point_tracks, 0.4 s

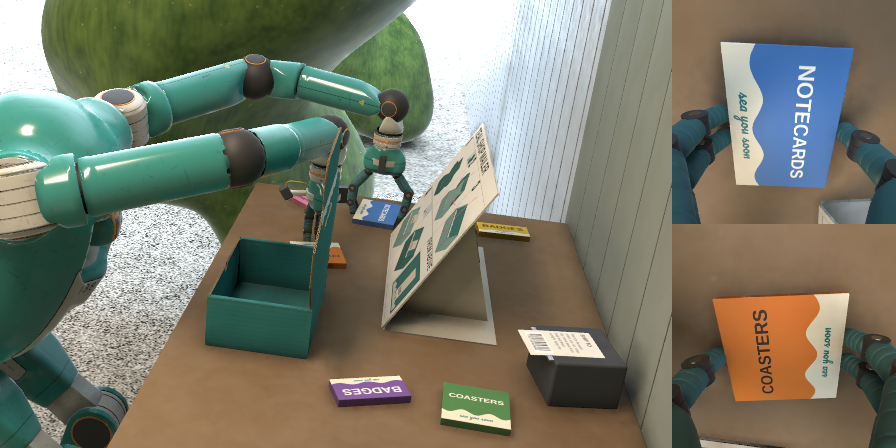R -36 51 1786, -10 92 38, -17 -39 90, 95, tips 0 -57 145, 12 55 146, -12 55 146. L 92 -31 2023, -11 92 37, 97 18 -16, 88, tips 0 52 145, 12 -52 146, -12 -52 146. Base. Camera 728, 10 -92 -37
0: (322.4, 191.1, 1.741)
1: (321.2, 262.0, 1.734)
2: (311.9, 237.2, 1.838)
3: (0.000, -0.057, 0.145)
4: (0.012, 0.055, 0.146)
5: (-0.012, 0.055, 0.146)
10: (384.3, 156.8, 1.979)
11: (401.6, 213.2, 2.015)
12: (353.3, 204.6, 2.032)
13: (0.000, 0.052, 0.145)
14: (0.012, -0.052, 0.146)
15: (-0.012, -0.052, 0.146)
base: (0.000, 0.000, 0.000)

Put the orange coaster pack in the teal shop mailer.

0: (322.4, 191.8, 1.742)
1: (320.3, 260.7, 1.743)
2: (312.4, 239.6, 1.831)
3: (0.000, -0.042, 0.146)
4: (0.012, 0.043, 0.148)
5: (-0.012, 0.043, 0.148)
10: (384.6, 157.4, 1.980)
11: (397.8, 213.1, 2.018)
12: (357.6, 206.0, 2.032)
13: (0.000, 0.038, 0.145)
14: (0.012, -0.040, 0.147)
15: (-0.012, -0.040, 0.147)
